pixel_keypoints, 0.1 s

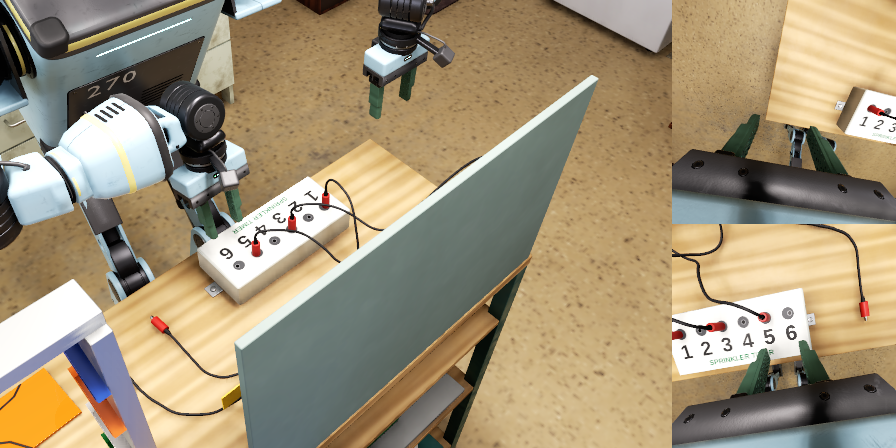R -180 -3 1149, 11 75 65, -70 52 -49, 41. L 96 -216 1270, -4 66 75, -72 50 -48, 66. Camera 981, 4 -65 -76

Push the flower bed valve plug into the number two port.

R361437473387503485355536482 L560231500
